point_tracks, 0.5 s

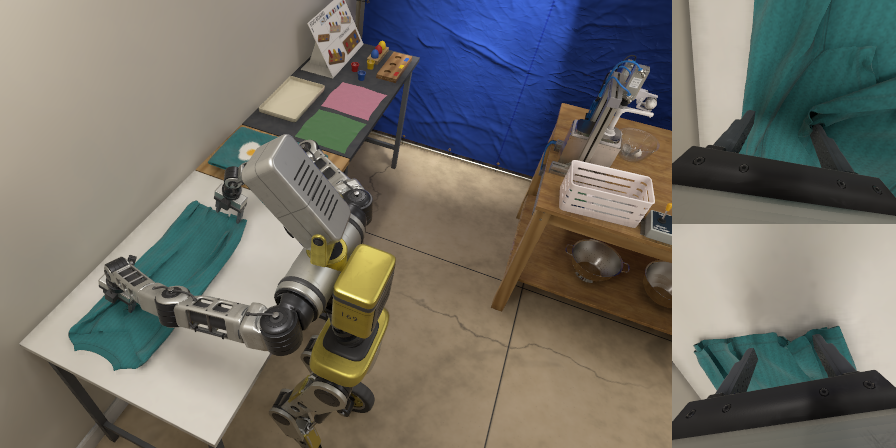R -403 -36 1871, -24 59 77, 88 47 -8, 78. L -687 246 1583, -31 55 77, 86 52 -2, 78. Base. Camera 1385, 4 -68 -73
0: (230.3, 193.0, 1.779)
1: (216.4, 207.4, 1.875)
2: (238.9, 219.6, 1.866)
10: (118.0, 283.1, 1.490)
11: (131.9, 308.5, 1.582)
12: (105.8, 292.5, 1.584)
base: (0.000, 0.000, 0.000)

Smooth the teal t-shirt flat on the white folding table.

0: (226.9, 192.6, 1.780)
1: (212.7, 206.5, 1.876)
2: (235.0, 219.0, 1.869)
10: (116.3, 280.9, 1.496)
11: (129.5, 305.9, 1.589)
12: (103.5, 289.6, 1.589)
